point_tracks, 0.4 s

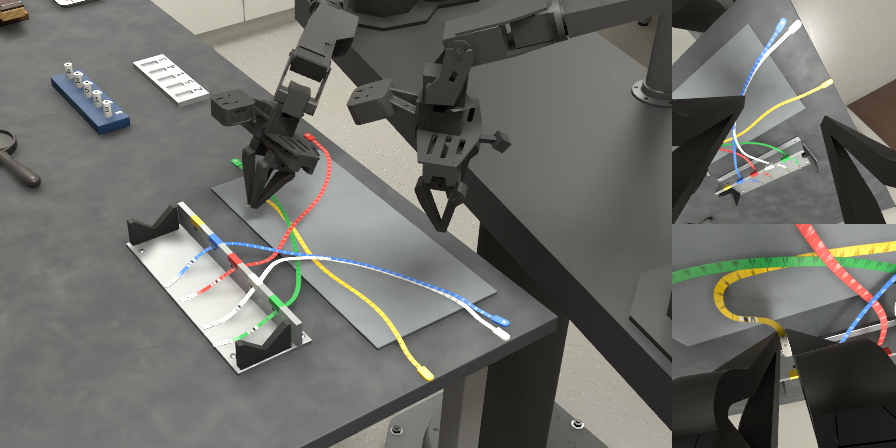R -113 -34 1432, -39 87 30, 53 48 -70, 6. L 123 -20 1186, -2 81 59, -26 56 -78, 65. Camera 859, 1 -81 -59
0: (285.6, 118.8, 1.396)
1: (247.9, 193.4, 1.441)
2: (257.1, 202.4, 1.423)
10: (452.8, 112.6, 1.115)
11: (436.7, 226.3, 1.152)
12: (450.0, 184.7, 1.219)

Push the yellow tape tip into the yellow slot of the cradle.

0: (263.1, 133.5, 1.399)
1: (220.2, 209.8, 1.425)
2: (231.6, 217.7, 1.409)
10: (452.8, 112.6, 1.115)
11: (436.8, 226.3, 1.152)
12: (450.1, 184.8, 1.219)
